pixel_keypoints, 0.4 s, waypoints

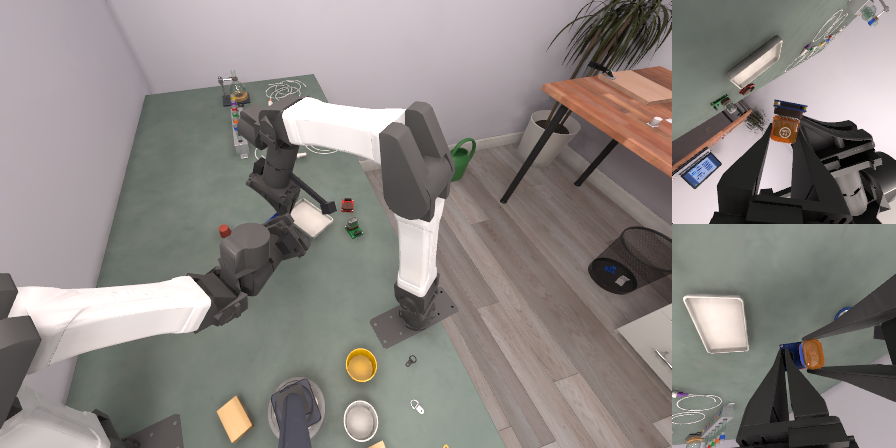R -116 -18 678, -31 60 73, -41 61 -68, 5. L -125 3 650, 32 -56 76, -50 -78 -36, 30. Camera 640, 0 -63 -78

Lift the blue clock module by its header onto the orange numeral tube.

R460432500451484497448491504 L416552493439489500450510494
